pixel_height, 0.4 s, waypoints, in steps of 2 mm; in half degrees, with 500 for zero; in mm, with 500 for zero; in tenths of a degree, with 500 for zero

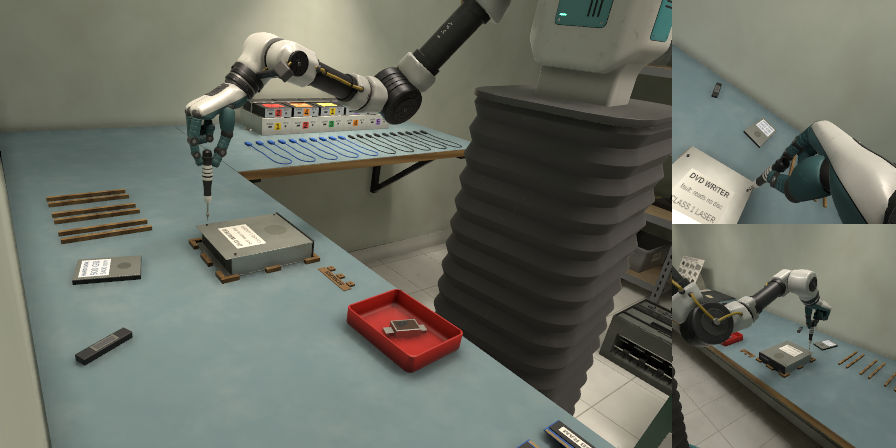R -208 257 842, -5 99 -14, -81 -12 -58, 2, tips 22 36 125, 15 62 125, 6 43 66, -9 41 58, -20 38 54. Base. Camera 1226, 4 40 92, 100 -9 0

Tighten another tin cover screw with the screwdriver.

R203157485500424500498t499512496i502488496m500500501r500500500l500501501 B500500500
